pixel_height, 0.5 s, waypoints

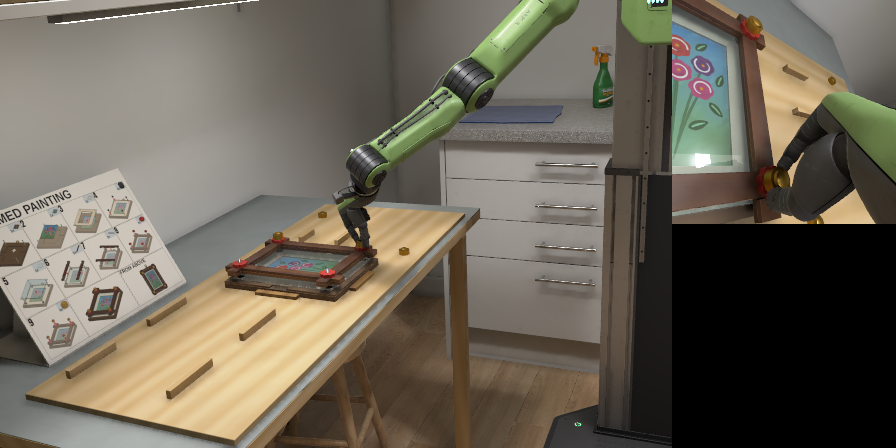R 13 569 1673, 20 97 11, -46 0 89, 9, tips 14 30 124, 15 63 125, 7 45 63, -10 42 56. Base. Camera 648, -2 30 95, 100 7 0

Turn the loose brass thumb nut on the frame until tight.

R360239079501487498491t502509498i501492498m500500500r500501499 B500500500
